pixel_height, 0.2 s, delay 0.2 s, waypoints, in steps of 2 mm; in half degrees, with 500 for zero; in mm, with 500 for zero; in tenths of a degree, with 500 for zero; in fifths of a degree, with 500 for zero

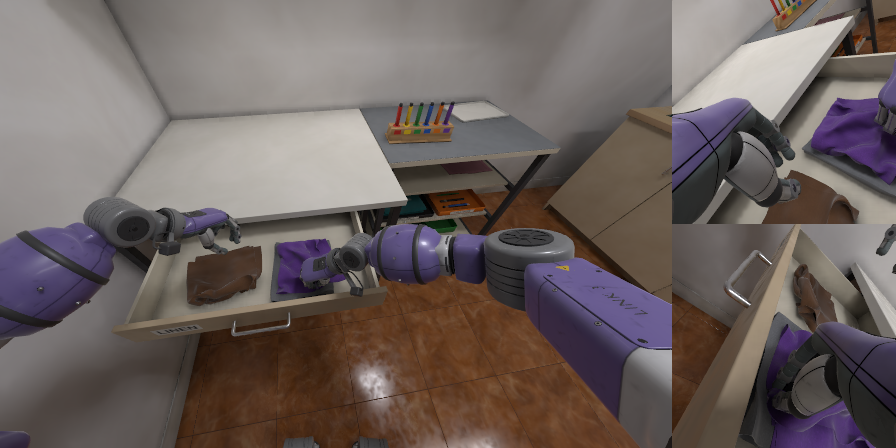R -57 616 304, -2 99 15, -100 -2 2, 2, tips 14 40 124, 21 56 126, 4 58 126, -13 56 122. L -269 456 333, 9 100 2, -43 6 -90, 22, tips 15 -28 124, 24 -65 126, 6 -66 125, -10 -40 66. Base. Head 0 49. Camera 1329, 0 75 66, 100 0 0

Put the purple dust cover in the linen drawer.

R318283357500499500535t501481500i499515500m500514500r501517499 L228243437500499500501t500501500i500500500m500500500r500500499 B500500500 E503500
